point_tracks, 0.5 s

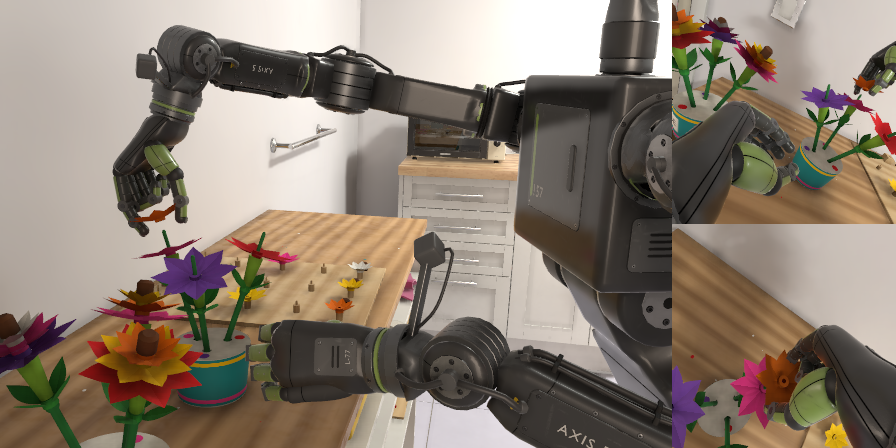R -234 -5 840, 30 95 3, -94 29 21, 26, tips 15 18 125, 15 74 126, 6 43 73, -10 40 64, -22 39 58. L -56 131 691, -36 19 91, 93 10 35, 11, tips 15 -34 124, 21 -60 125, 4 -60 125, -12 -60 122, -28 -62 109. Base. Camera 419, 1 -97 -23
0: (131.0, 132.3, 0.836)
1: (174.1, 213.9, 0.835)
2: (143.8, 223.9, 0.845)
3: (0.015, 0.018, 0.125)
4: (0.015, 0.074, 0.126)
5: (0.006, 0.043, 0.073)
6: (-0.010, 0.040, 0.064)
7: (-0.022, 0.039, 0.058)
10: (321.4, 340.9, 0.582)
11: (297.1, 343.0, 0.697)
12: (269.9, 342.1, 0.686)
13: (0.015, -0.034, 0.124)
14: (0.021, -0.060, 0.125)
15: (0.004, -0.060, 0.125)
16: (-0.012, -0.060, 0.122)
17: (-0.028, -0.062, 0.109)
base: (0.000, 0.000, 0.000)

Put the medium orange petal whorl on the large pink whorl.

0: (138.4, 135.2, 0.838)
1: (175.5, 219.1, 0.835)
2: (146.0, 226.9, 0.844)
3: (0.015, 0.020, 0.124)
4: (0.015, 0.072, 0.126)
5: (0.006, 0.043, 0.072)
7: (-0.021, 0.039, 0.058)
10: (321.6, 340.5, 0.582)
11: (297.2, 342.8, 0.697)
12: (270.0, 341.9, 0.686)
14: (0.021, -0.059, 0.126)
16: (-0.013, -0.060, 0.122)
